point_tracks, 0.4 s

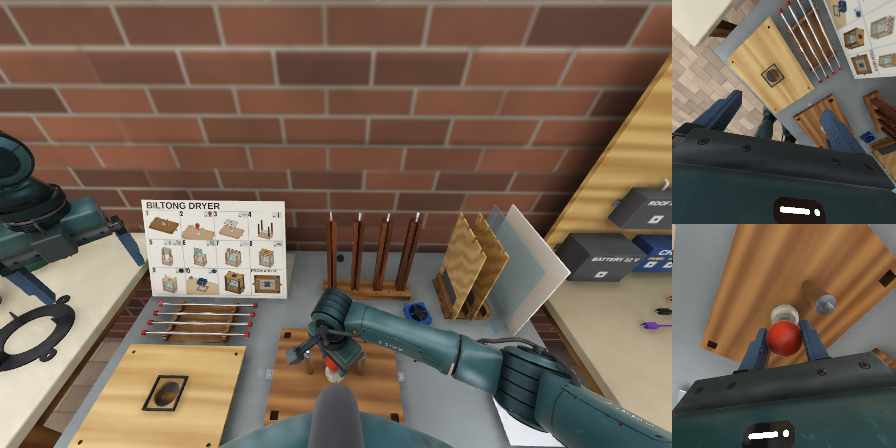R -3 313 605, 1 77 64, -71 -45 55, 44. L -388 83 430, 0 76 65, 77 -41 48, 110. Base. Head 0 40. Camera 712, 0 -77 -64
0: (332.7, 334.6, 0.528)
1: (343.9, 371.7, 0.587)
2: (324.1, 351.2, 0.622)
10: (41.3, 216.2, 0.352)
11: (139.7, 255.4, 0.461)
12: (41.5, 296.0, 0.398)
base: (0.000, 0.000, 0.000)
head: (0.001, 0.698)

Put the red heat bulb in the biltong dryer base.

0: (333.2, 334.3, 0.530)
1: (350.7, 357.2, 0.612)
2: (316.7, 364.0, 0.601)
10: (41.6, 216.2, 0.353)
11: (139.8, 255.5, 0.462)
12: (41.7, 296.0, 0.399)
head: (0.003, 0.698)
